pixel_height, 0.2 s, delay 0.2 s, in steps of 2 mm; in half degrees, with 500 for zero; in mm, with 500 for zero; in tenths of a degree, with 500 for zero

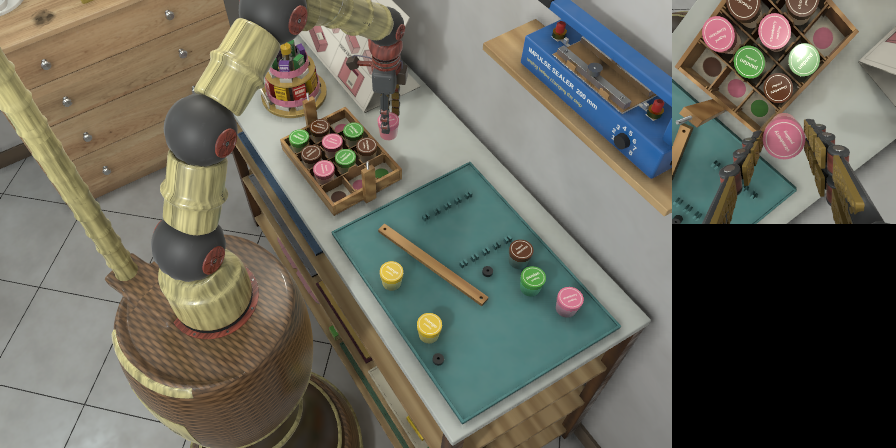R 31 1210 1160, 1 100 -1, 23 0 97, 52. Base. Camera 2199, -7 82 57, 100 8 0

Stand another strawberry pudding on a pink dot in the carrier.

R357096499501500501497 B500500500
